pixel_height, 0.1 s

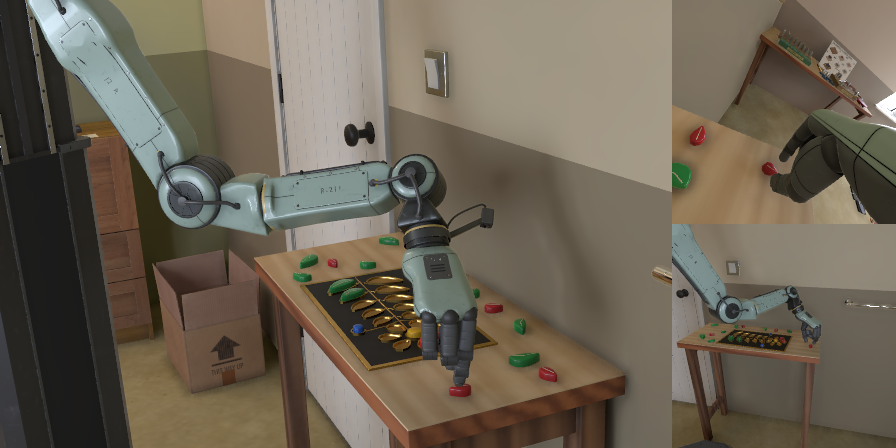R 128 532 1056, 0 100 1, 9 1 -100, 11, tips 20 35 149, 21 78 151, 8 52 89, -13 49 79. Base. Camera 575, -2 29 96, 100 7 0

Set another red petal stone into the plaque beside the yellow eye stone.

R454365043499500500499t500500500i500501500m500500500r500500500 B500500500
